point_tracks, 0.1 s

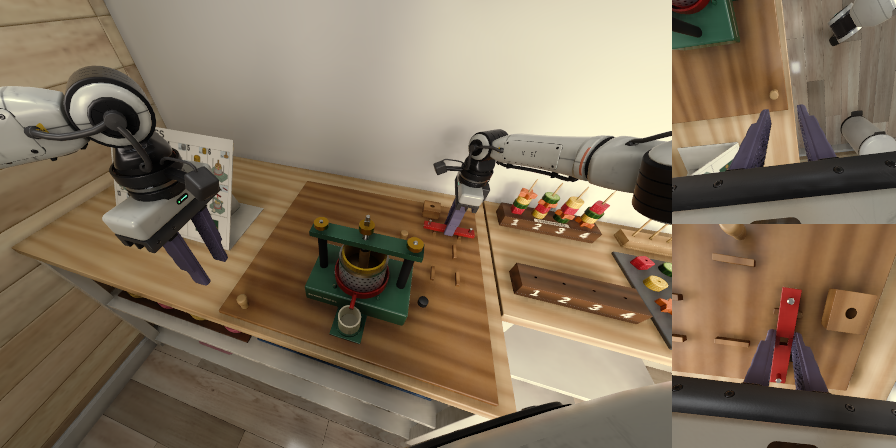R 332 10 719, 0 70 71, 30 -68 67, 23. L -215 71 418, 0 71 70, -28 67 -68, 39. Base. Head -14 45. Camera 550, 0 -71 -71
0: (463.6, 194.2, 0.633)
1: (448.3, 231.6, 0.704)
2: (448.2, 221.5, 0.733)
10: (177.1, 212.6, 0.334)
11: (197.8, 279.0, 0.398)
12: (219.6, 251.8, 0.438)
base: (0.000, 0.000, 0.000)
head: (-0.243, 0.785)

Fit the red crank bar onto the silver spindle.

0: (463.8, 193.3, 0.631)
1: (448.5, 229.5, 0.706)
2: (448.4, 222.0, 0.727)
head: (-0.240, 0.785)
